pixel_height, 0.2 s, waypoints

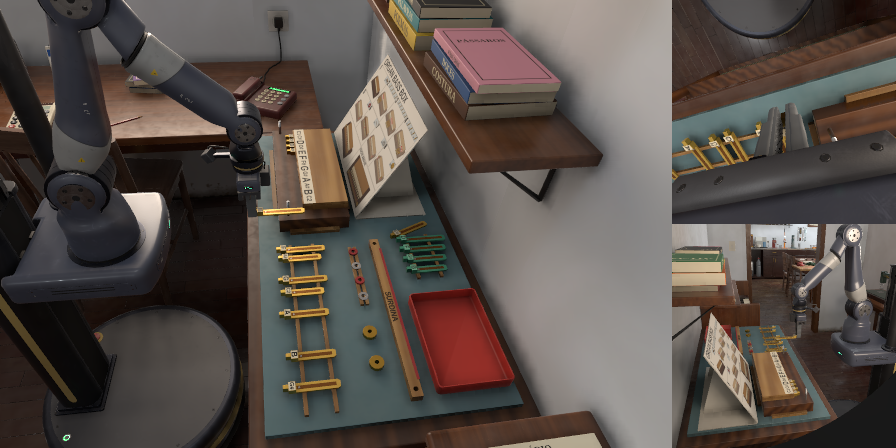R -164 703 796, -1 100 -1, -14 1 99, 7. Base. Camera 830, 3 68 73, 100 -4 0

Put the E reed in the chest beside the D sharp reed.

R249194126501500500493 B500500500
